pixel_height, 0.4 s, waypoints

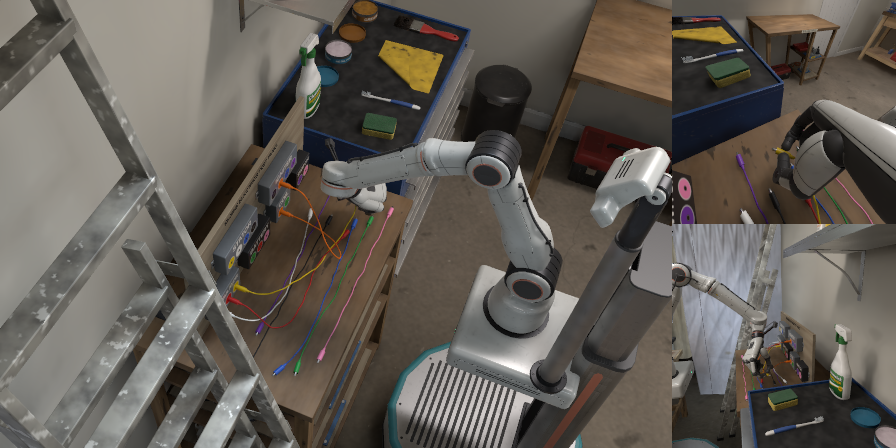R 135 1656 1390, -28 89 36, 94 17 30, 0, tips 25 54 154, 26 80 156, 9 63 89, -14 60 79, -31 60 72. Base. Camera 1737, 4 79 61, 100 -5 0

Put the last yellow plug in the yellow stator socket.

R370200100501480490500t501509496i502490495m500500500r500502500l501500500 B500500500
